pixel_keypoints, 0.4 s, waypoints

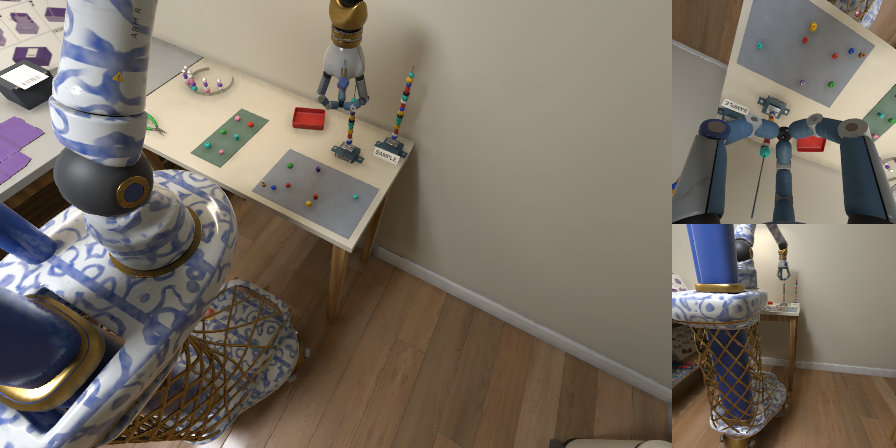R 12 -275 747, -5 54 84, -84 -48 26, 14, tips 0 -15 132, 13 7 132, -14 8 132. Base. Camera 1479, 6 -54 -84

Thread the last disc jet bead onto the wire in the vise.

R520178460519268467510262464t500501499i498500499m501500499 B500500500
